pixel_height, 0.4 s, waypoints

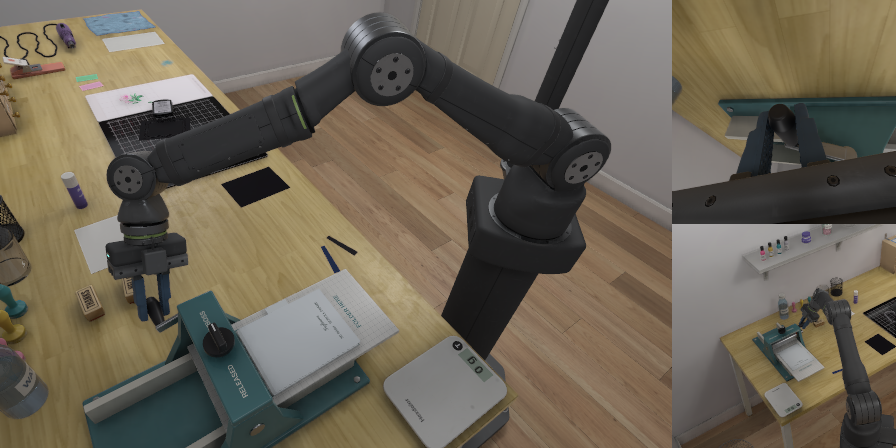R -270 595 400, 4 87 -49, 79 27 54, 23. Camera 671, 4 69 72, 100 -6 0

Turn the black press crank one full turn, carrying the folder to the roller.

R181312034500500500497
